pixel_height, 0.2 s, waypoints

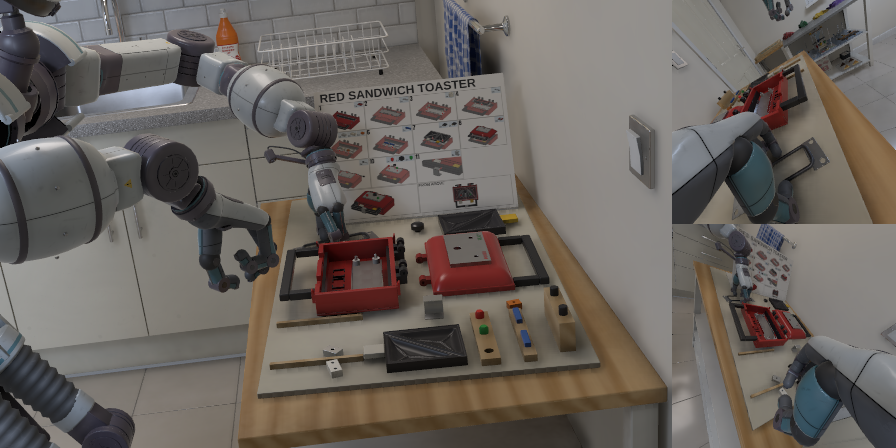R -203 573 1300, 0 100 0, 76 0 65, 3, tips 24 41 134, 27 75 135, 9 54 93. L -97 745 1842, 1 100 -2, -29 2 96, 26, tips 24 -26 133, 25 -90 135, 9 -55 93. Base. Camera 754, -4 35 93, 99 11 0

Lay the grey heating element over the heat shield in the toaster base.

R244285181500500500499t500501500i500500500m500500499 L330246009500500500493t500495500i500503500m500500500 B500500500
